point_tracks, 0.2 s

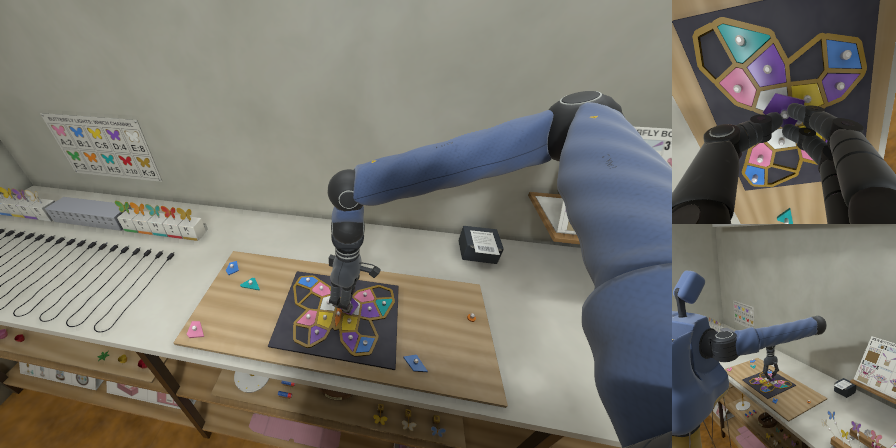R 30 214 866, 1 78 62, -41 57 -71, 2, tips 0 -13 176, 15 13 178, -15 9 177. Head -17 38. Camera 784, 0 -78 -62
0: (346.0, 269.2, 0.791)
1: (346.9, 295.5, 0.874)
2: (343.9, 301.2, 0.858)
3: (0.000, -0.013, 0.176)
4: (0.015, 0.013, 0.178)
5: (-0.015, 0.009, 0.177)
head: (-0.298, 0.668)

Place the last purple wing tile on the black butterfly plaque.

0: (327.8, 264.8, 0.802)
1: (329.3, 290.9, 0.885)
2: (327.4, 296.5, 0.870)
3: (0.000, -0.012, 0.175)
4: (0.015, 0.011, 0.177)
